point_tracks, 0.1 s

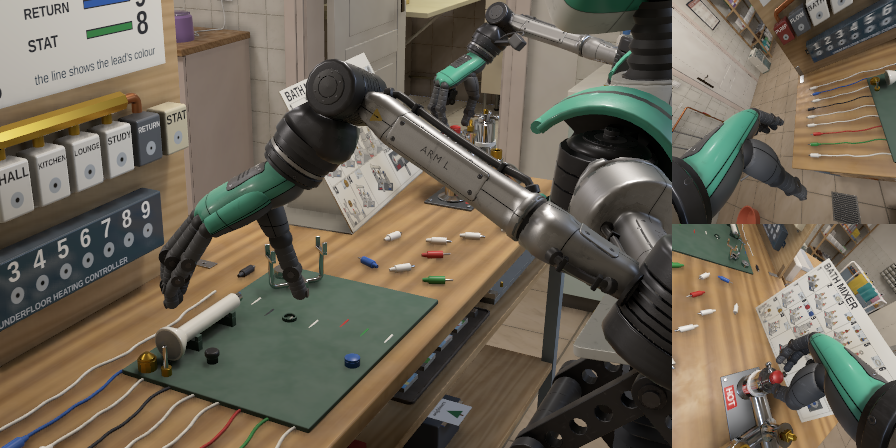R 241 -209 1839, 1 93 37, -96 12 -27, 28, tips 14 24 124, 26 70 126, 6 65 125, -10 40 66, -22 39 59. L -94 61 875, 0 93 37, 100 1 -1, 96, tips 15 12 123, 21 -106 124, 4 -106 125, -13 -107 122, -28 -104 102. Base. Camera 648, 0 -93 -36
0: (455.8, 61.4, 1.796)
1: (464.6, 119.3, 1.846)
2: (442.7, 121.3, 1.833)
3: (0.014, 0.024, 0.124)
4: (0.026, 0.070, 0.126)
5: (0.006, 0.065, 0.125)
6: (-0.010, 0.040, 0.066)
7: (-0.022, 0.039, 0.059)
10: (232.7, 168.1, 0.831)
11: (297.5, 286.8, 0.875)
12: (177.7, 285.7, 0.876)
13: (0.015, 0.012, 0.123)
14: (0.021, -0.106, 0.124)
15: (0.004, -0.106, 0.125)
16: (-0.013, -0.107, 0.122)
17: (-0.028, -0.104, 0.102)
base: (0.000, 0.000, 0.000)

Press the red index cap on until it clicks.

0: (455.8, 66.2, 1.798)
1: (465.6, 123.7, 1.849)
2: (441.6, 126.0, 1.835)
3: (0.014, 0.023, 0.124)
4: (0.024, 0.071, 0.126)
5: (0.006, 0.070, 0.125)
7: (-0.021, 0.039, 0.059)
10: (232.8, 168.1, 0.831)
11: (297.6, 286.8, 0.875)
12: (177.8, 285.6, 0.876)
